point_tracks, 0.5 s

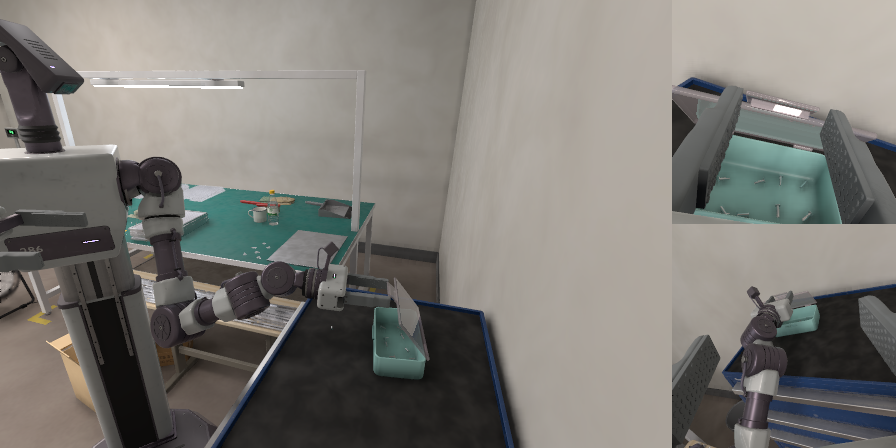R -400 20 463, 98 2 19, 16 47 -87, 104. L 107 144 677, 99 11 -6, -9 36 -93, 56. Camera 522, 2 -93 -36
0: (-47.1, 235.9, 0.439)
1: (77.6, 217.4, 0.516)
2: (25.5, 262.0, 0.409)
10: (329.2, 284.6, 0.684)
11: (387.2, 302.4, 0.641)
12: (385.2, 282.1, 0.712)

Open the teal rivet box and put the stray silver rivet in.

0: (-46.9, 235.9, 0.439)
1: (77.7, 217.4, 0.517)
2: (25.7, 261.9, 0.409)
10: (332.4, 282.6, 0.681)
11: (390.9, 300.4, 0.639)
12: (388.5, 280.2, 0.710)
